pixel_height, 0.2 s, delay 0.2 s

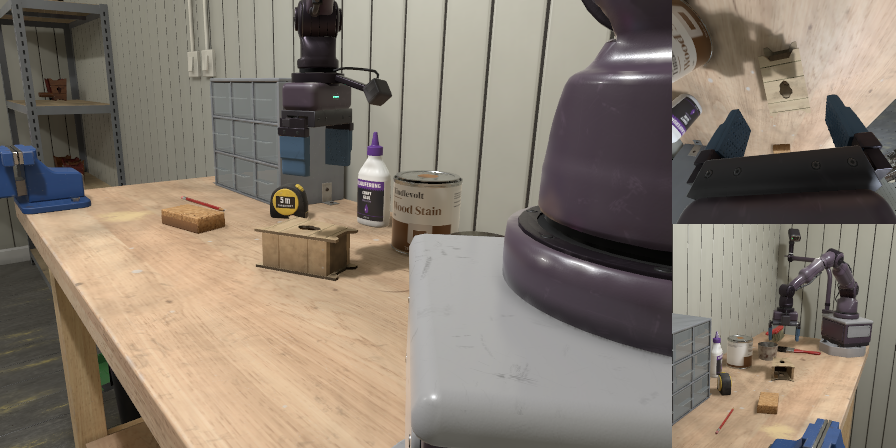R -24 102 700, 0 100 0, -52 0 -86, 94. Camera 258, 0 26 96, 100 -1 0

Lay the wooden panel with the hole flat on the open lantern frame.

done
